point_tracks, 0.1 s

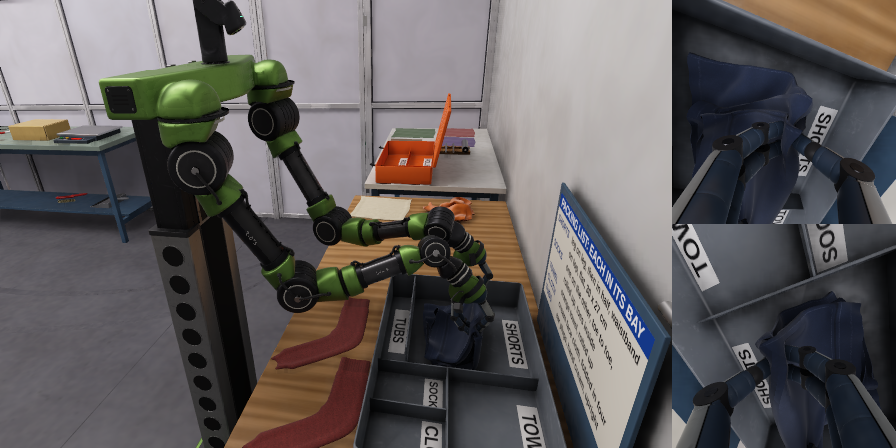R 349 265 1114, 22 89 39, -87 0 49, 5, tips 0 -16 144, 12 5 145, -12 6 145. L 401 191 1266, 21 91 35, 98 -18 -11, 3, tips 0 15 143, 12 -6 146, -12 -4 146. Base. Camera 849, -5 -90 -42
0: (466.2, 287.3, 1.067)
1: (476.0, 326.8, 1.108)
2: (466.2, 325.7, 1.120)
3: (0.000, -0.016, 0.144)
4: (0.012, 0.005, 0.145)
5: (-0.012, 0.006, 0.145)
10: (468.3, 252.0, 1.224)
11: (476.5, 288.0, 1.265)
12: (468.4, 289.3, 1.267)
13: (0.000, 0.015, 0.143)
14: (0.012, -0.006, 0.146)
15: (-0.012, -0.004, 0.146)
base: (0.000, 0.000, 0.000)

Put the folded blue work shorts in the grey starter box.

0: (472.9, 294.4, 1.072)
1: (483.3, 333.6, 1.112)
2: (475.1, 332.8, 1.122)
3: (0.000, 0.006, 0.133)
4: (0.012, -0.011, 0.136)
5: (-0.012, -0.011, 0.137)
10: (474.3, 258.8, 1.226)
11: (483.0, 294.1, 1.267)
12: (476.1, 295.4, 1.270)
13: (0.000, -0.006, 0.133)
14: (0.012, 0.012, 0.137)
15: (-0.012, 0.015, 0.136)
